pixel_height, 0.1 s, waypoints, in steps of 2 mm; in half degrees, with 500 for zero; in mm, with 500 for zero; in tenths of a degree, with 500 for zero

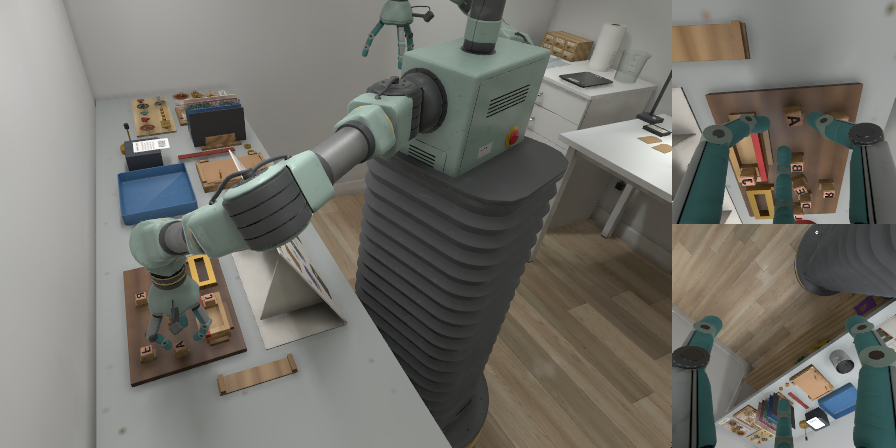R 180 377 1316, 0 100 0, -74 0 -67, 142, tips 0 -82 147, 71 41 147, -71 41 147. L -280 721 568, 0 100 0, -65 0 -76, 45, tips 0 38 147, 23 -13 147, -23 -13 147. Base. Camera 1591, 2 61 79, 100 -4 0

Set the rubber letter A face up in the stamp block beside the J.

R391055607500500500500 L183333432500527500499t500500500i500500500m499500499 B500500500
